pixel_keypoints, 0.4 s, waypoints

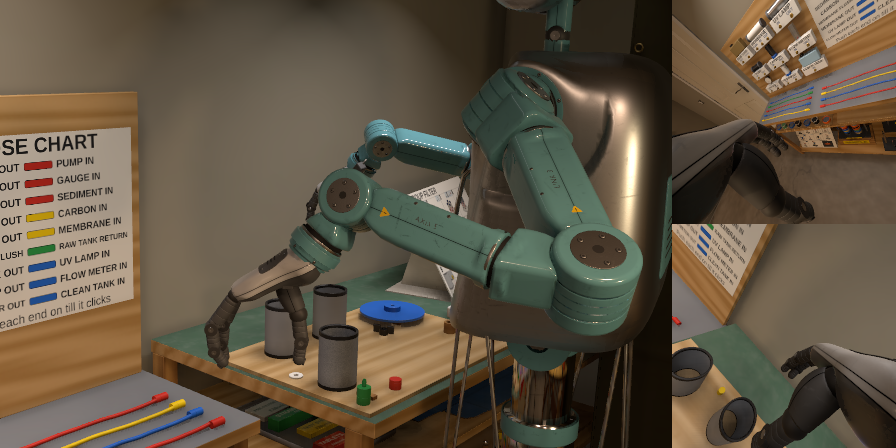R -9 5 1891, -3 98 21, -84 -14 52, 88, tips 15 -5 124, 24 98 125, 6 98 125. L -91 159 1063, -3 98 20, 100 2 8, 77, tips 15 -1 124, 24 -93 126, 7 -93 126. Base. Camera 658, 3 -98 -21

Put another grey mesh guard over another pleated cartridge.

R495517518516603517472590518t500499500i500499500m500500500 L426550500462692500387692500t500500500i500499500m500500500 B500500500
